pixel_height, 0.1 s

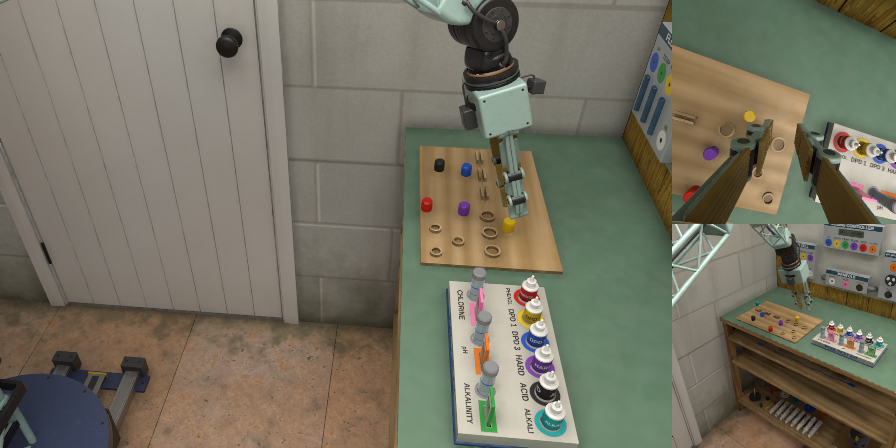R 327 692 901, 29 95 -14, 6 -16 -99, 35. Camera 821, 0 64 77, 100 0 0

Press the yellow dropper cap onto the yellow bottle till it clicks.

R514195119512510495500
